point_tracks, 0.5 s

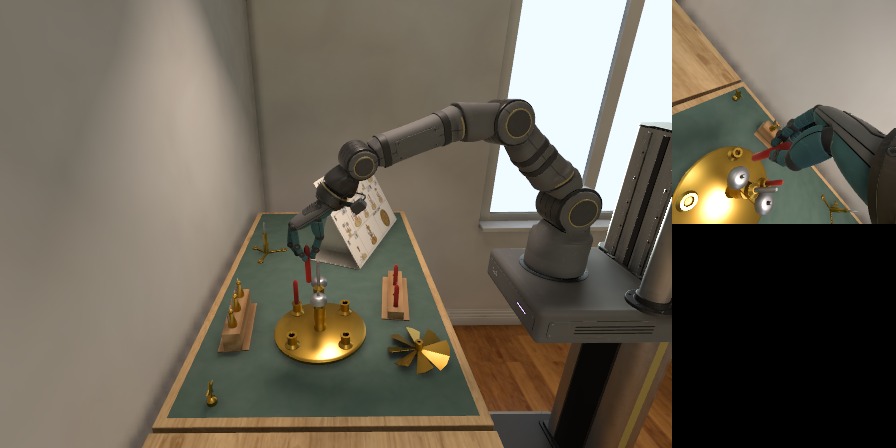R -59 62 790, 2 91 40, -100 6 -8, 4, tips 12 30 104, 20 44 105, 5 48 105. Base. Camera 1414, -1 -92 -40
0: (303.0, 198.1, 0.741)
1: (312.0, 253.1, 0.791)
2: (300.4, 253.8, 0.789)
3: (0.012, 0.030, 0.104)
4: (0.020, 0.044, 0.105)
5: (0.005, 0.048, 0.105)
base: (0.000, 0.000, 0.000)

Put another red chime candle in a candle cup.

0: (283.6, 245.0, 0.772)
1: (292.1, 295.6, 0.820)
2: (282.6, 295.7, 0.820)
3: (0.013, 0.039, 0.101)
4: (0.019, 0.042, 0.104)
5: (0.005, 0.042, 0.102)
